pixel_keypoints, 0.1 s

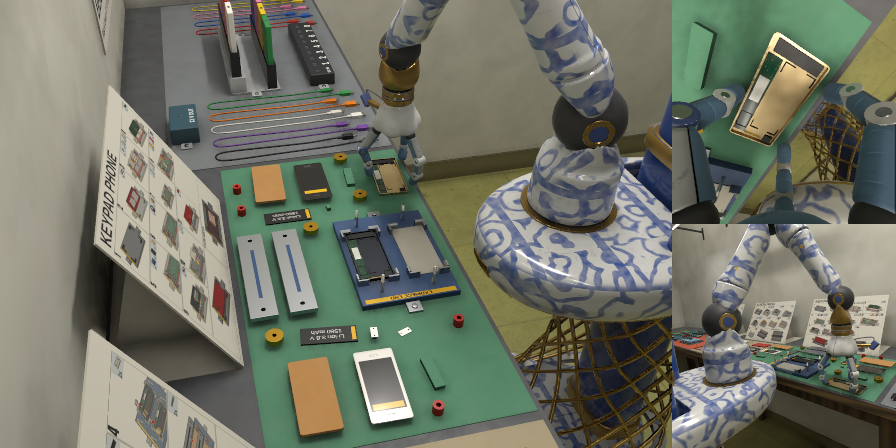R 118 -114 1352, 2 79 62, 99 -11 11, 86, tips 0 -51 147, 44 25 147, -44 25 146. Base. Camera 768, -1 -79 -62

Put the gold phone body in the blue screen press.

R560337502530420501584412502t500500500i500500500m500500500 B500500500
